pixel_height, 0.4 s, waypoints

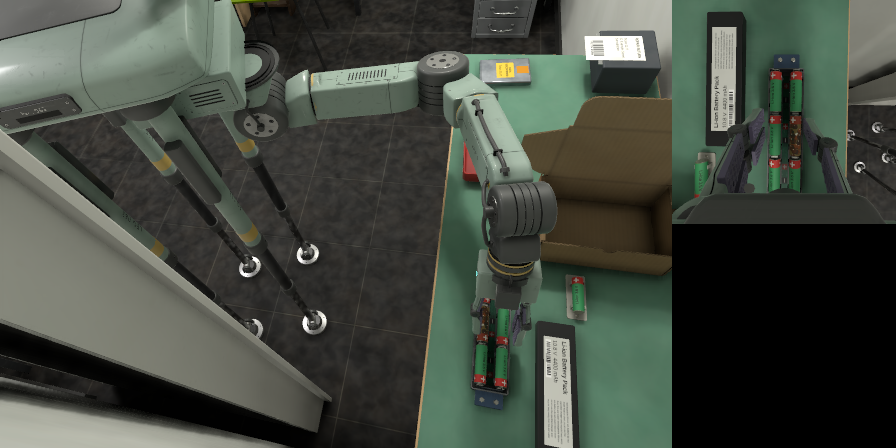R 144 746 207, -4 94 -35, -98 3 20, 50. Base. Camera 813, -14 86 49, 99 17 0

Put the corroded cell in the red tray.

R485317061502501503474 B500500500
